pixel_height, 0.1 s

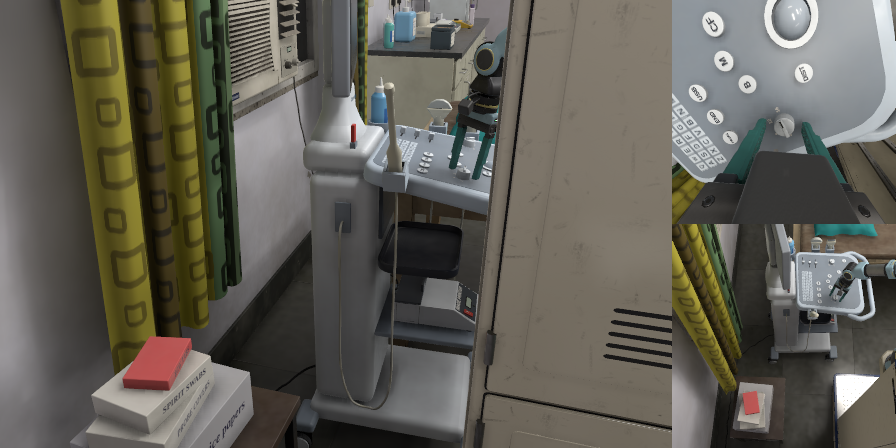R 284 431 1221, -17 98 4, 69 15 -71, 52. Camera 851, 0 42 91, 100 1 0

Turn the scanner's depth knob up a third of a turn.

R468155449
